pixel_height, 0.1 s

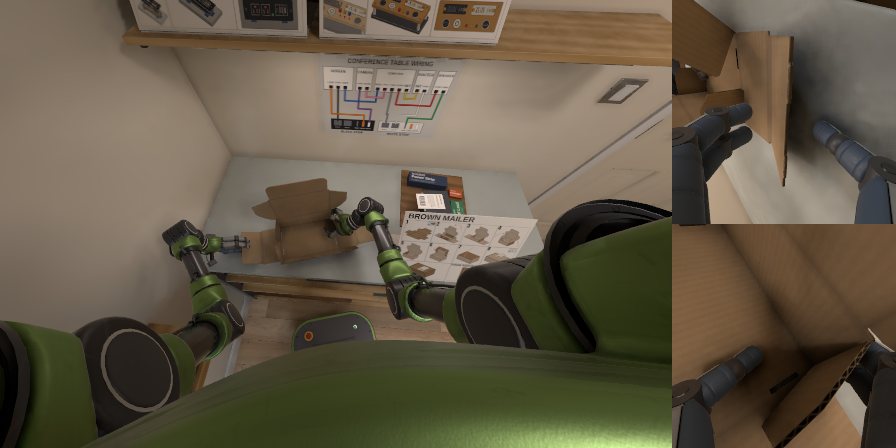R -36 867 465, -64 63 43, 27 -34 90, 54, tips 0 -28 143, 12 43 146, -12 43 147. L -383 853 344, 72 67 20, -67 74 -9, 54, tips 0 35 145, 12 -36 147, -12 -36 146. Base. Camera 892, 0 88 47, 100 0 0

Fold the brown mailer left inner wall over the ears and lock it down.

R327223015501500498504t500491502i500494500m500494500 L248244045500500500504t500504500i500499500m500499500 B500500500
